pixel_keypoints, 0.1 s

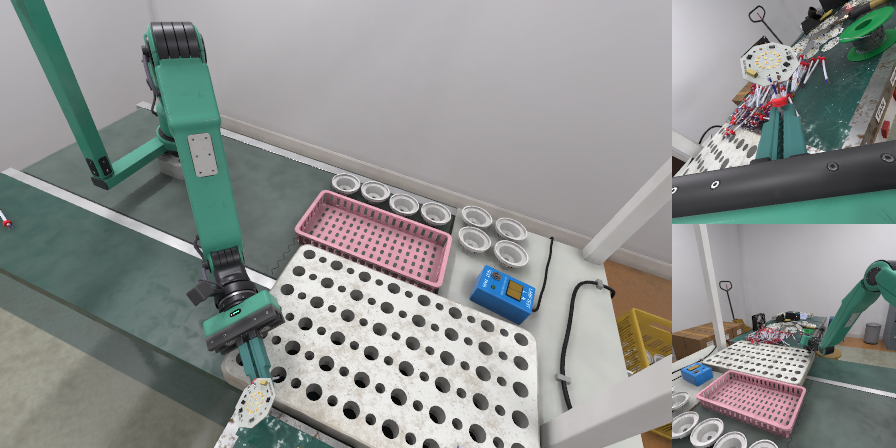R -104 226 490, 41 74 -53, -88 47 -3, 3. Camera 599, 12 -70 -70

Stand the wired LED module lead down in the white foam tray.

R406628518433732520422740520
